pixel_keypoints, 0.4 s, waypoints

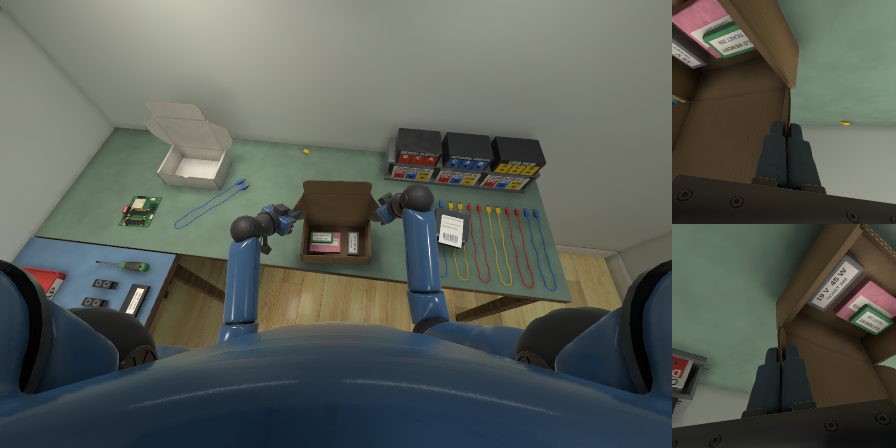R 139 -31 832, -25 13 96, -79 55 -28, 6. L -132 -33 836, 41 -22 88, -82 -52 26, 6. Base. Head 0 62. Camera 881, 0 -47 -88

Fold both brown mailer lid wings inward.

R549487494539488496534490503 L451514493461490494466492500 B500500500
